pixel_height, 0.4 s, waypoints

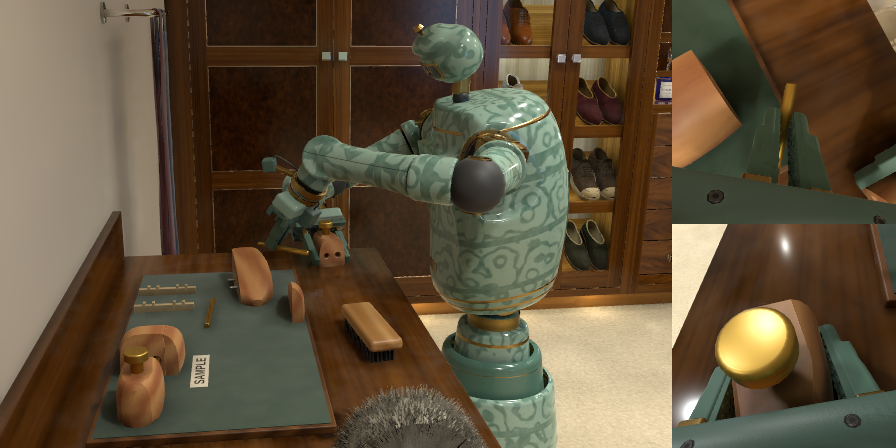R -9 482 1484, 31 51 -81, -94 1 -35, 55. L -117 422 1397, -48 83 29, 51 -1 86, 8. Base. Camera 499, 0 27 96, 100 -1 0

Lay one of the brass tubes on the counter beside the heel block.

R329257016500500500490 L330245063500554499492 B500500500
